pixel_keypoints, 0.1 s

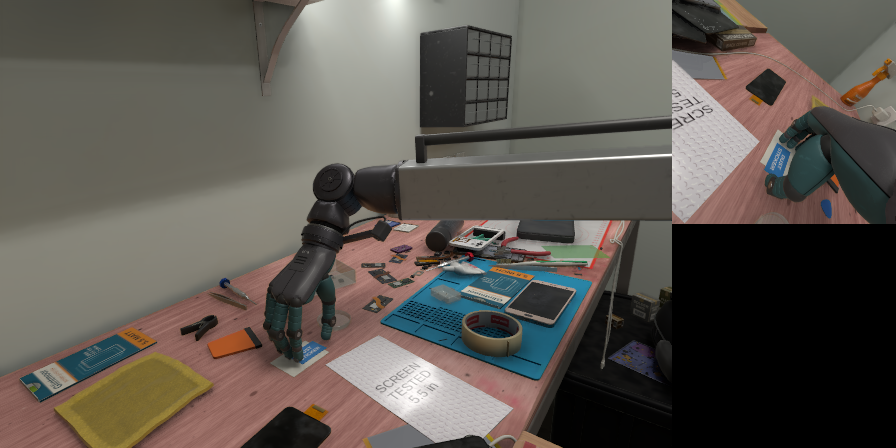R -37 169 587, 9 97 23, -64 23 -73, 50, tips 15 15 122, 21 79 123, 4 80 123, -12 80 120, -28 80 106. Camera 1098, -5 -96 -29

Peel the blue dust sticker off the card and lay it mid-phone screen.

R465560503489663500458692506t500500500i500500500m500500500r500500500l500500500
